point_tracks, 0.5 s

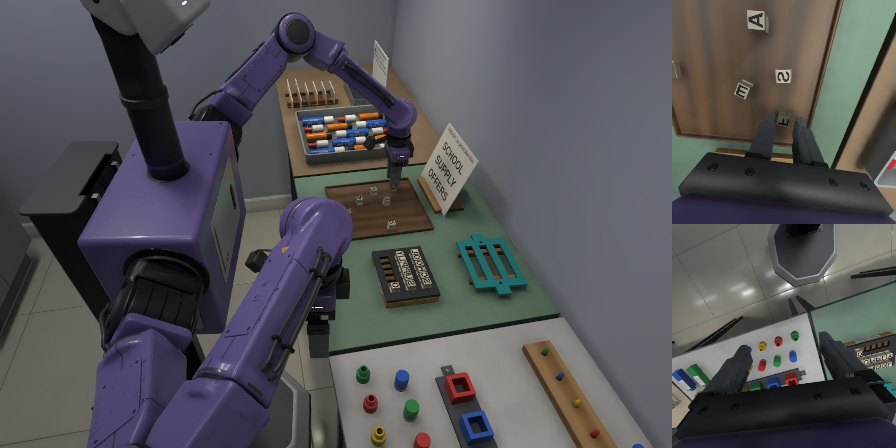R -27 158 682, -1 73 69, -3 -69 73, 94. L 170 -138 1264, -1 73 69, -13 -68 72, 27. Base. Camera 819, 1 -73 -69
0: (316.4, 272.7, 0.600)
1: (318.2, 353.1, 0.641)
2: (317.8, 292.4, 0.724)
10: (396.5, 142.1, 1.182)
11: (390.4, 172.0, 1.281)
12: (393.9, 181.5, 1.247)
base: (0.000, 0.000, 0.000)

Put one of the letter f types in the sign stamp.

0: (316.5, 272.7, 0.600)
1: (318.2, 353.1, 0.641)
2: (317.8, 292.5, 0.724)
10: (395.7, 146.6, 1.192)
11: (389.7, 175.9, 1.291)
12: (393.1, 185.4, 1.257)
